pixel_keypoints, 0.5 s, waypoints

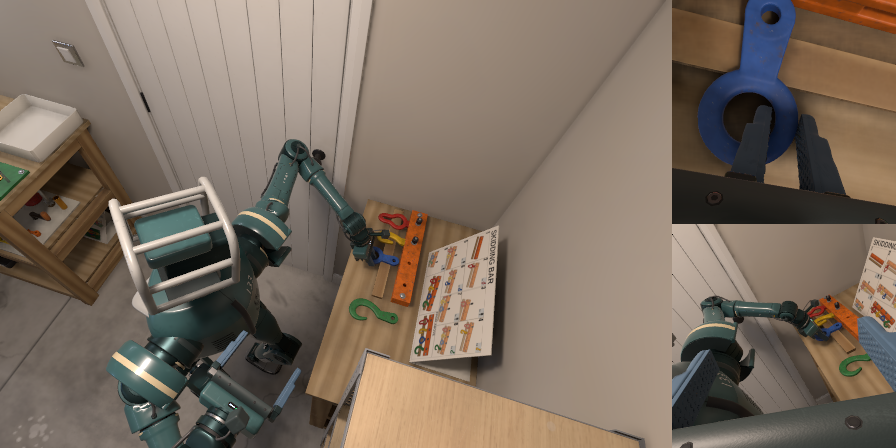R -125 245 692, 45 -58 68, 83 55 -8, 110. L 130 129 1355, 34 62 71, -28 78 -55, 21. Base. Camera 2063, 7 -56 -83

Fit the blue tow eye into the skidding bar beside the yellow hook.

R390787500 L540531496549563501550556492 B500500500
